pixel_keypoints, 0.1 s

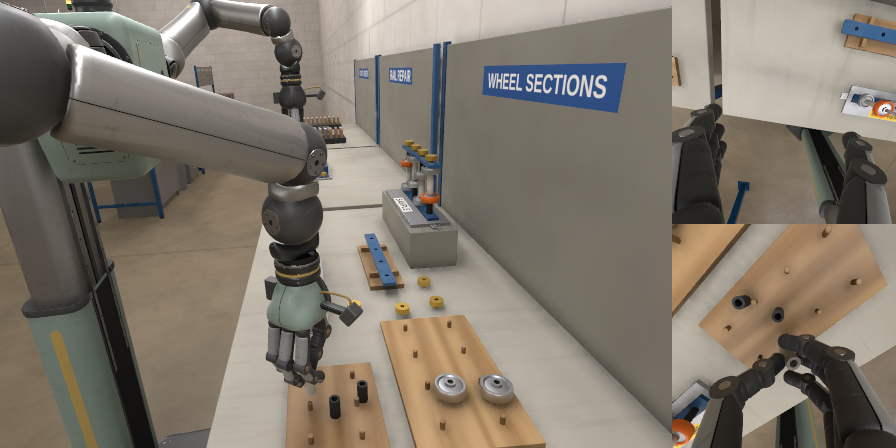R -41 207 607, 6 94 34, -53 32 -79, 9, tips 0 -7 141, 23 3 143, 0 20 148, -23 5 143. L -117 -252 1230, 5 93 35, 18 34 -92, 126, tips 0 76 145, 23 -74 147, 0 -74 147, -23 -74 147. Base. Camera 488, -5 -94 -35

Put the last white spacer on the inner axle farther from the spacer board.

R467553539476656530470666543t500497502i500506503m500490497r500505503 L456307500461376500457365500 B500500500
